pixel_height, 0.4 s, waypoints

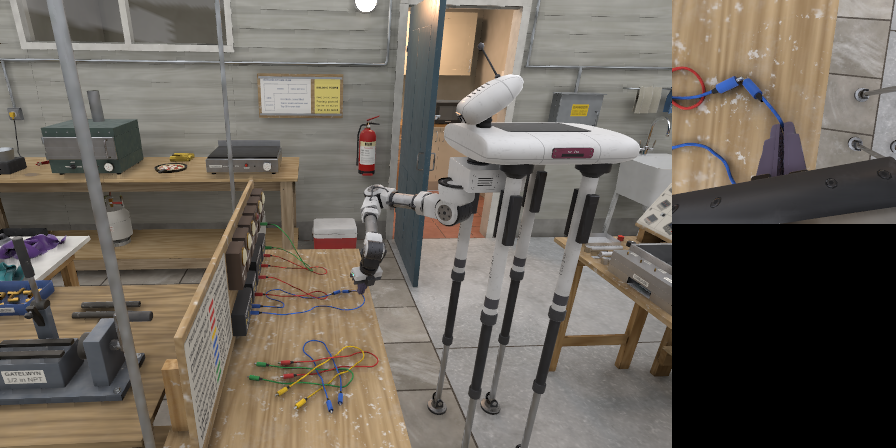R 109 842 1397, -15 94 32, 92 2 40, 3. Base. Camera 889, 0 37 93, 100 -1 0

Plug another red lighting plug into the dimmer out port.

R359292015500506500529
